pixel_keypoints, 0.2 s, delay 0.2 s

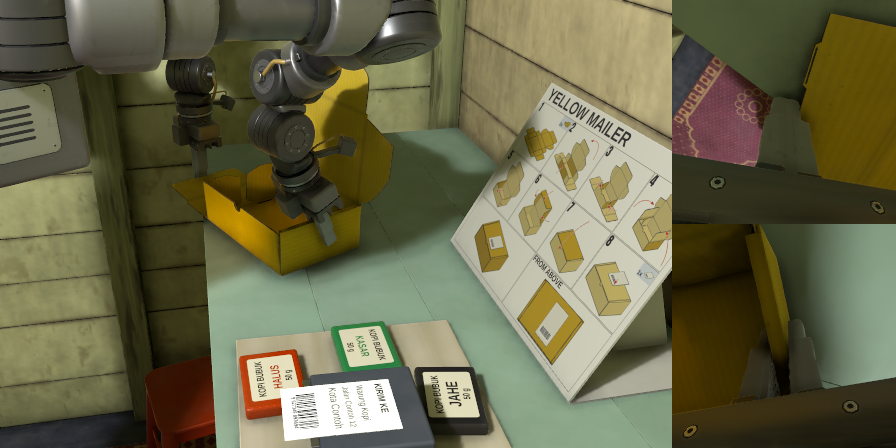R -17 17 1159, 29 70 65, 61 39 -69, 9. L -269 -95 1449, 1 90 44, 61 35 -71, 0. Base. Camera 571, -1 -90 -44

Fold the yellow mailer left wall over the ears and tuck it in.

R462434503484514498492522504 L363324486372414485365408488
